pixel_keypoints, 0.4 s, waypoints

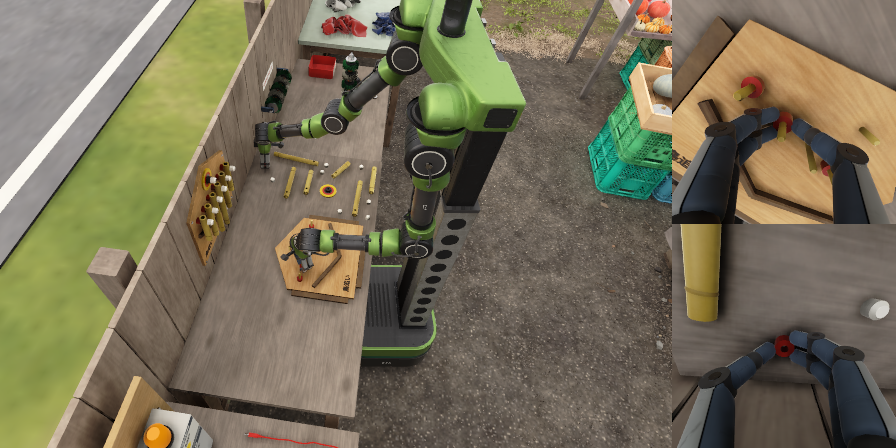R -326 -277 1977, -10 65 75, 11 76 -64, 15, tips 0 -18 145, 12 15 147, -12 13 147. L -128 154 1631, -1 64 77, -59 -62 51, 13, tips 0 16 145, 12 -13 146, -12 -13 147. Base. Camera 2225, 4 -61 -79

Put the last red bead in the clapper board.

R428366463430396463429400467t500514496i500491497m500490496 L464530499462553501469564498t500505500i500495500m500495500 B500500500
